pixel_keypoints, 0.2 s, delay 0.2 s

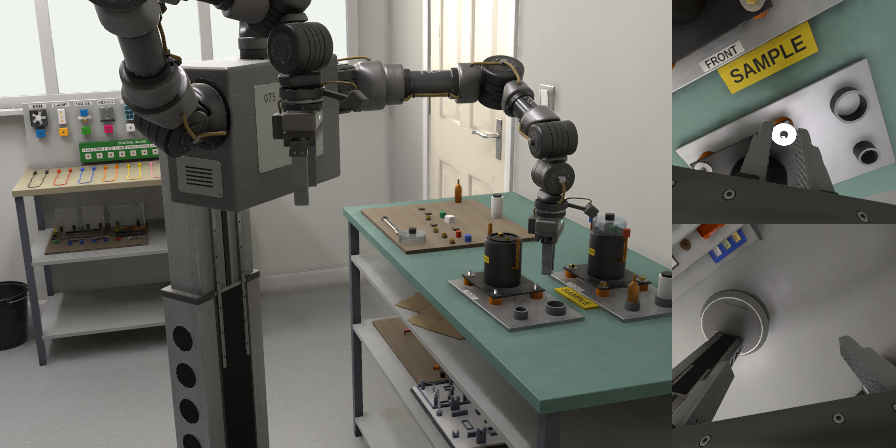R -45 -56 1185, 3 96 28, -7 28 -96, 110. L 469 95 1723, 2 96 28, -39 26 -88, 24. Base. Camera 666, -3 -96 -28

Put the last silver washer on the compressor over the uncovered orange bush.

R466327500 L711494501708575503710567499 B500500500
